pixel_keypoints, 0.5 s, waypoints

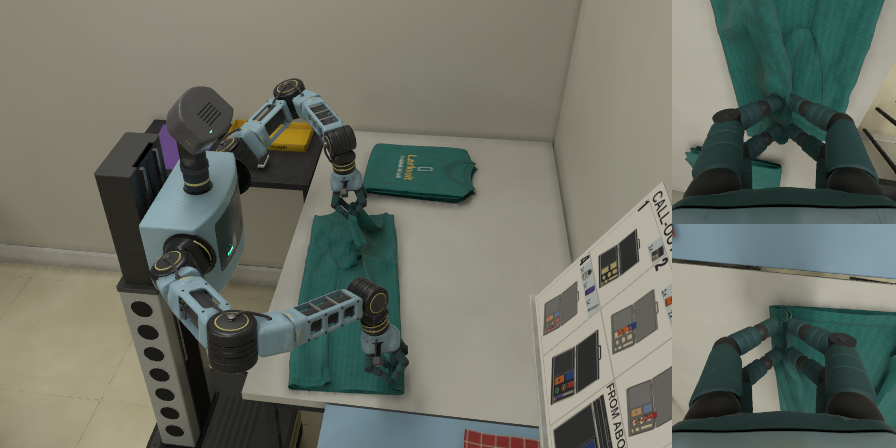R 120 324 1556, 26 79 56, -96 16 21, 3, tips 19 -10 129, 19 9 129, -19 8 129, -19 -8 129. L 41 -36 1898, 14 80 59, -99 7 14, 0, tips 19 8 128, 19 -8 129, -19 -8 129, -19 8 128. Base. Camera 1270, -3 -79 -61

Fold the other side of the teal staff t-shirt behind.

R532667508547721508541722507t500522487i500469479m500468478r500531479 L497450520498503519503503520t500479488i500531478m500531478r500469479 B500500500
